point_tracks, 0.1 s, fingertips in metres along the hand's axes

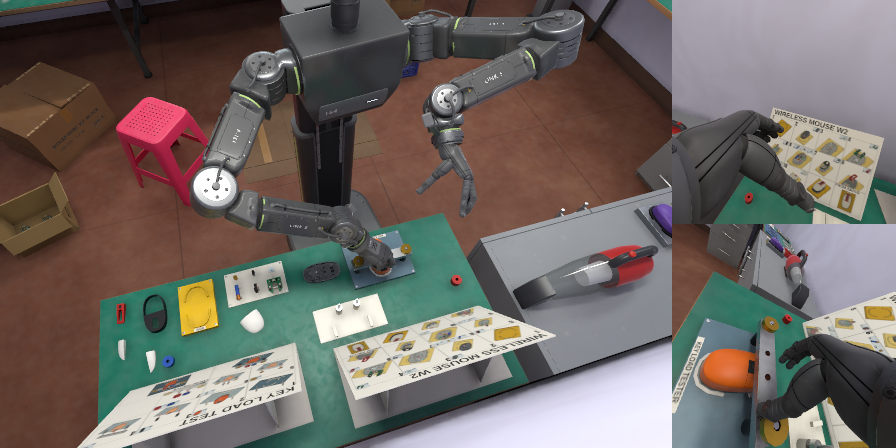R 107 99 1037, -1 49 87, 97 21 -11, 58, tips 17 3 105, 20 73 106, 6 73 106, -8 34 56, -18 33 50. L 221 -48 789, -42 87 26, -81 -49 33, 81, tips 13 10 103, 18 -89 104, 3 -89 105, -11 -90 102, -24 -88 86. Base. Camera 1028, 0 -50 -87
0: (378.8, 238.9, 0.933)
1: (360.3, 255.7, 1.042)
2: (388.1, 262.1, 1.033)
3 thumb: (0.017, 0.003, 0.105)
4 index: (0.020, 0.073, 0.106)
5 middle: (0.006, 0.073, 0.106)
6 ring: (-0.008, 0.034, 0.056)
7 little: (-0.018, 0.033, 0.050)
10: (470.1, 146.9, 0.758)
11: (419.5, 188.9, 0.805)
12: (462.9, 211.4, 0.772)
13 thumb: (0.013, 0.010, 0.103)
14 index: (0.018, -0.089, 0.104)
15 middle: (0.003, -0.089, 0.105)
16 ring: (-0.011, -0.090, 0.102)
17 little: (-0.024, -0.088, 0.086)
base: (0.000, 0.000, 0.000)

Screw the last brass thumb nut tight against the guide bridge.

0: (379.8, 244.1, 0.925)
1: (362.4, 261.0, 1.034)
2: (387.8, 266.8, 1.025)
3 thumb: (0.012, 0.011, 0.105)
4 index: (0.020, 0.074, 0.106)
5 middle: (0.005, 0.073, 0.105)
7 little: (-0.017, 0.033, 0.050)
10: (470.3, 147.2, 0.758)
11: (419.7, 189.2, 0.805)
12: (463.1, 211.7, 0.772)
